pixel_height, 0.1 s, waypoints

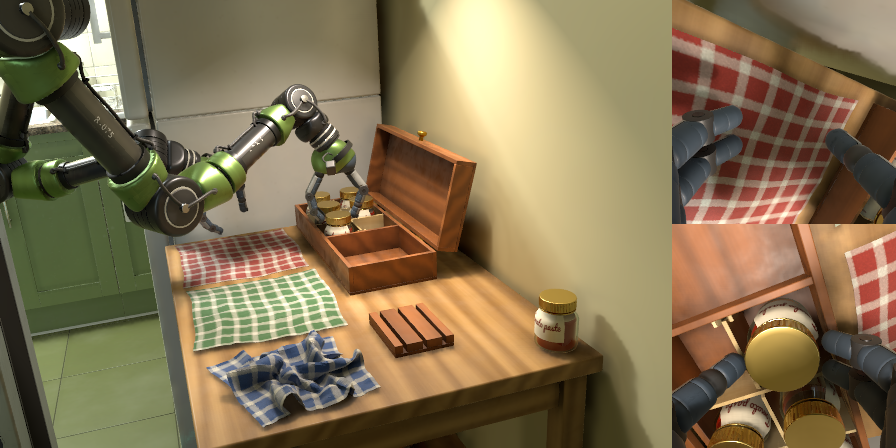R -26 432 1321, 0 100 -1, -100 0 -3, 53, tips 0 -36 145, 12 35 146, -12 35 146. L -270 456 1415, 34 91 23, 75 -41 52, 59, tips 0 39 145, 12 -37 147, -12 -37 147. Base. Camera 522, -2 33 94, 100 7 0

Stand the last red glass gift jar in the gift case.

R336200116500501500499t500501500i500499500m500501500 L228216066500499500501t500500500i500500500m500500500 B500500500
